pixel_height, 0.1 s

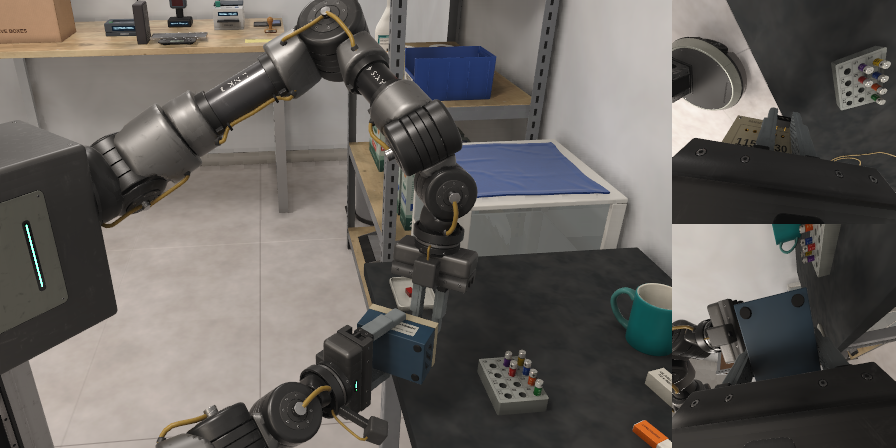R 82 553 700, 70 0 72, 0 100 0, 70. L 132 551 739, -7 99 -12, 88 0 -47, 19. Camera 665, 0 46 89, 100 0 0

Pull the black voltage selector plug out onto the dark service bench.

R392338115500501499490 L429319110500505500481
